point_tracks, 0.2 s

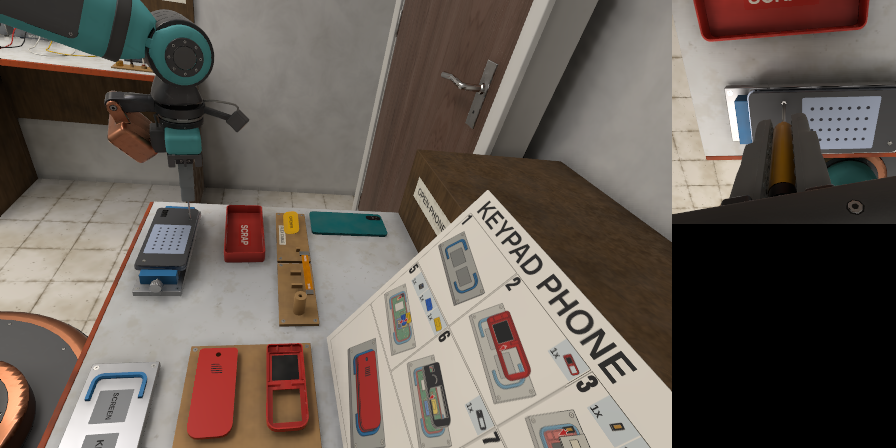R -252 -57 633, -15 81 57, 34 59 -73, 14. Camera 450, 15 -81 -57
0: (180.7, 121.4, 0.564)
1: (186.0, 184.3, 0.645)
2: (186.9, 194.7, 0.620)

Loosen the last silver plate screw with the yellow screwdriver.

0: (180.4, 119.5, 0.563)
1: (187.1, 184.8, 0.639)
2: (185.1, 191.0, 0.623)
